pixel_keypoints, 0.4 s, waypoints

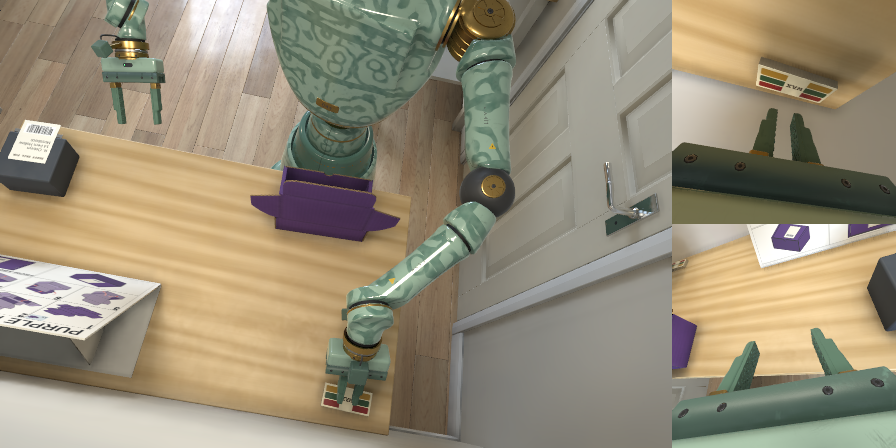R -422 -227 925, -1 96 30, -100 -1 0, 65. L 23 332 829, -17 89 43, 99 15 8, 18. Base. Camera 948, 13 -38 -92

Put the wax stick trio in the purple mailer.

R297253500 L520688543 B500500500
